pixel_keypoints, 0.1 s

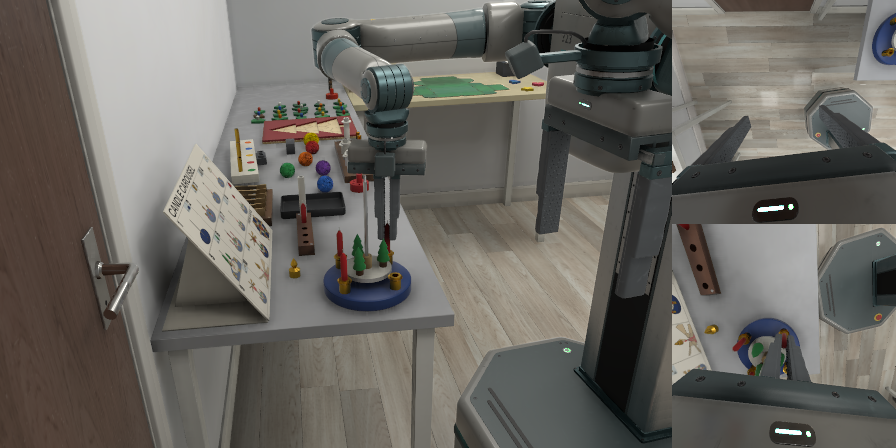R 93 14 1030, 4 90 43, 98 4 -18, 10. L 255 26 583, 4 91 42, -22 -40 89, 128. Base. Camera 541, -4 -91 -42

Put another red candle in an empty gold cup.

R550430508544520507557521508 L764367500 B500500500
